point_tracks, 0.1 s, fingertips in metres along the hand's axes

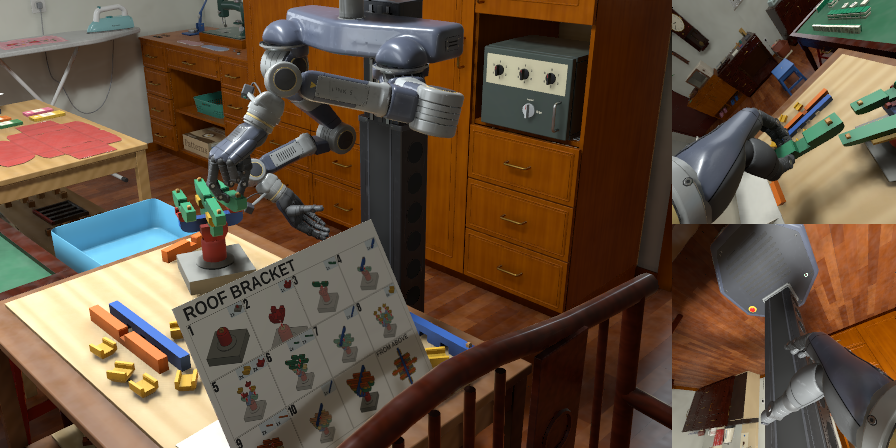R -41 -3 2124, 92 25 -30, 6 67 74, 96, tips 15 -12 123, 21 106 124, 4 106 125, -13 107 122, -28 104 102. L -200 -59 1475, 2 92 39, 85 -22 47, 15, tips 15 -33 123, 23 -62 125, 7 -62 124, -10 -43 56, -22 -42 51. Base. Camera 1606, -3 -92 -40
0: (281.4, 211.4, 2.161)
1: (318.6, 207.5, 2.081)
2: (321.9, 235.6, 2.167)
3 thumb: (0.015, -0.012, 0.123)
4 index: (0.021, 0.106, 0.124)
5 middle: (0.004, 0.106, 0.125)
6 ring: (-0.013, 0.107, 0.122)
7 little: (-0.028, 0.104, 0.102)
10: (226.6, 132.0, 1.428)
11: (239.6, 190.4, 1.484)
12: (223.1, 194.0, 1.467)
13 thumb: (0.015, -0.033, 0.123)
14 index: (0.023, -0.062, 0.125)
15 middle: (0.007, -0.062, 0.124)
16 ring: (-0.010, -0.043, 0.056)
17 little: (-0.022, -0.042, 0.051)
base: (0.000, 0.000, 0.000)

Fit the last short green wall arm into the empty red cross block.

0: (281.4, 211.4, 2.161)
1: (318.6, 207.6, 2.081)
2: (321.9, 235.7, 2.167)
10: (226.7, 122.5, 1.476)
11: (236.2, 180.0, 1.528)
12: (226.7, 181.9, 1.520)
13 thumb: (0.017, -0.055, 0.115)
14 index: (0.022, -0.051, 0.121)
15 middle: (0.006, -0.052, 0.120)
16 ring: (-0.010, -0.042, 0.056)
17 little: (-0.021, -0.042, 0.051)
